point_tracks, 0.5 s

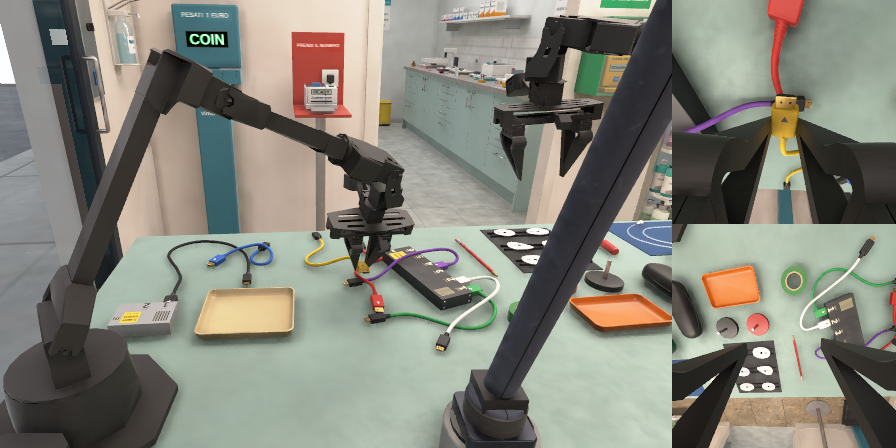R 323 -85 706, 7 91 41, -100 9 -3, 66. L 45 72 824, -17 78 61, -95 4 -32, 19. Camera 426, 1 -92 -38
0: (549.2, 91.0, 0.656)
1: (566.1, 166.9, 0.707)
2: (512.6, 171.5, 0.705)
10: (373.7, 210.2, 0.751)
11: (349.5, 262.5, 0.818)
12: (369.1, 261.0, 0.830)

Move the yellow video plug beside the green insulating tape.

0: (549.3, 91.0, 0.656)
1: (566.2, 166.9, 0.707)
2: (512.6, 171.5, 0.705)
10: (374.8, 130.2, 0.698)
11: (351.0, 192.6, 0.768)
12: (369.8, 192.0, 0.778)
